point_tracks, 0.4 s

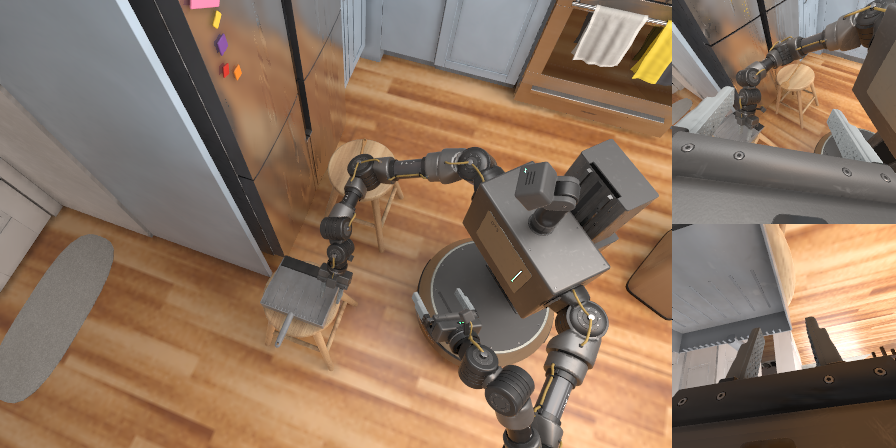R -20 257 1703, -17 82 54, 93 31 -19, 49. L 254 180 1207, -26 -63 73, 95 -3 31, 110. Camera 2205, -5 -41 -91
0: (335.1, 269.6, 1.638)
1: (320.2, 292.6, 1.709)
2: (338.5, 299.4, 1.696)
10: (458.7, 333.5, 1.120)
11: (459.6, 293.1, 1.228)
12: (413.6, 297.3, 1.187)

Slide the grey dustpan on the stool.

0: (333.2, 279.8, 1.663)
1: (319.6, 302.5, 1.734)
2: (335.6, 308.4, 1.722)
10: (458.8, 333.5, 1.120)
11: (459.7, 293.1, 1.228)
12: (413.7, 297.4, 1.187)
